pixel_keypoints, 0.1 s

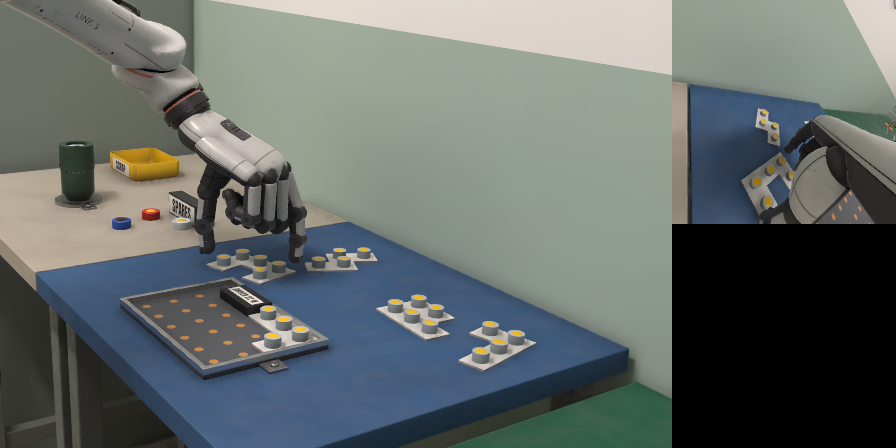R -118 30 1305, -2 96 29, 97 9 -23, 73, tips 21 2 177, 22 131 179, 9 62 105, -14 57 94, -30 55 85. Base. Camera 449, 4 -96 -29

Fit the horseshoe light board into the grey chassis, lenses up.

R414414502385534502445543503t500500500i500500500m500500500r500500500l501500500 B500500500
